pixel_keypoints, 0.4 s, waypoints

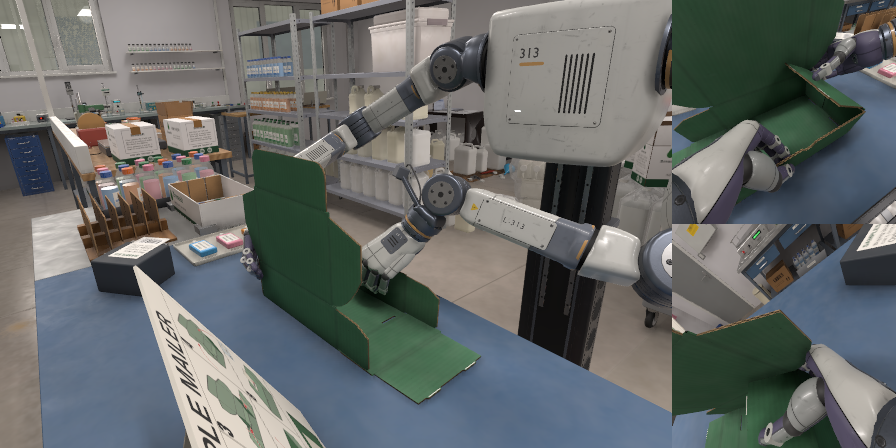R -118 59 818, 50 58 -64, -83 54 -15, 93, tips 15 -11 123, 21 98 125, 4 97 125, -11 98 121, -28 98 106. L 74 102 810, -7 64 76, 87 -33 36, 0, tips 17 -41 123, 21 -54 125, 4 -53 124, -12 -51 120, -27 -52 108. Base. Camera 428, -5 -94 -35

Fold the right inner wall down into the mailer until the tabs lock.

R421492502461528498419565506t500514503i500495501m500498500r499499500l500494503 L545527506541580505533586505t502473487i499514493m500505498r500501500l500500500 B500500500
